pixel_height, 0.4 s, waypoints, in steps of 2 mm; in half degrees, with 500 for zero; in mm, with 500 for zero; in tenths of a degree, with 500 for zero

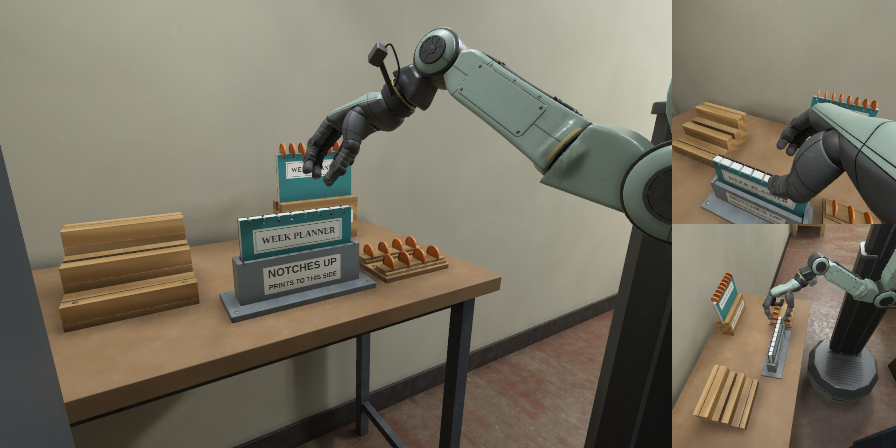R -25 84 652, -49 86 -16, -49 -11 86, 44, tips 19 25 148, 31 87 150, 8 88 149, -13 48 80. Base. Camera 1112, 0 27 96, 100 1 0

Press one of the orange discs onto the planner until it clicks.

R322170514500500500501t500497501i499503500m499498499r500500500 B500500500
